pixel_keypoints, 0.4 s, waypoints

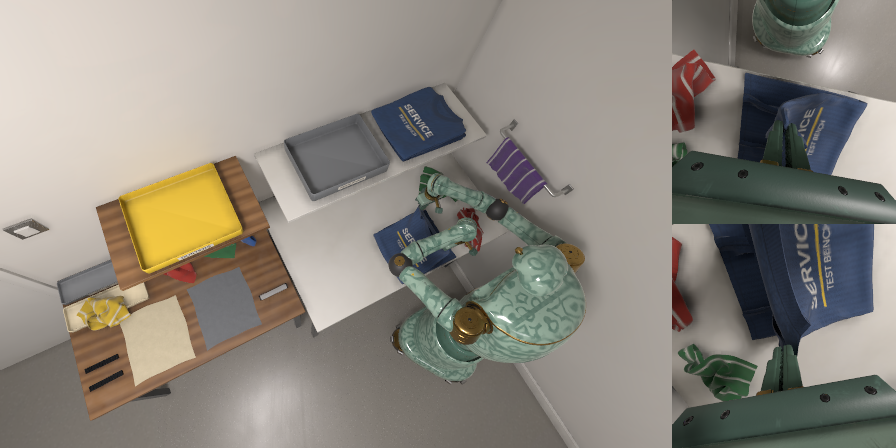R 401 -80 1616, -8 39 92, -89 38 -24, 2. L 488 102 1547, -8 39 92, -89 38 -23, 6. Base. Camera 2344, 7 -39 -92

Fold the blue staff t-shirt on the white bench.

R596454508588472507584475507 L621519509606536506613530509 B500500500
